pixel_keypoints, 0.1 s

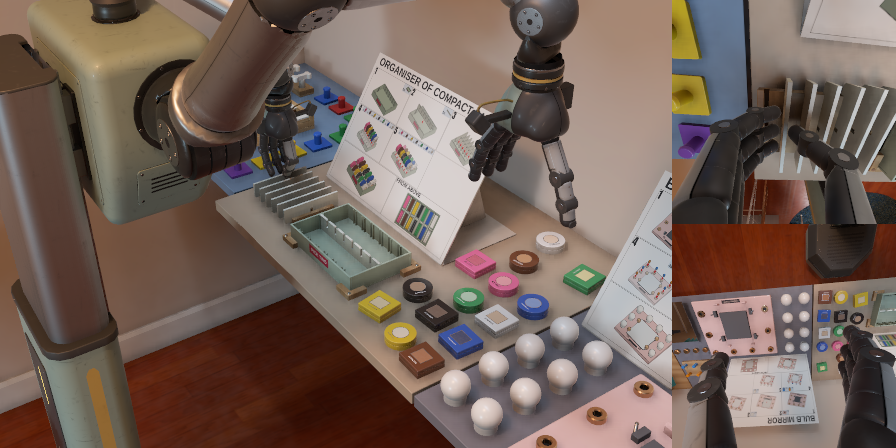R 243 -45 1142, 3 84 55, -53 -45 72, 126, tips 0 -75 145, 23 74 147, 0 74 147, -23 74 147. L -116 -122 1963, 5 86 52, 54 41 -73, 9, tips 0 14 144, 23 -13 146, 0 -13 146, -23 -13 146. Base. Camera 1020, -3 -84 -55

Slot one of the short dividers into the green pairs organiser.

R697319500728484500650412500i500500500m500500500r500500500 L442346503449424504445417502t500500500i500501500m500500500r500500500 B500500500
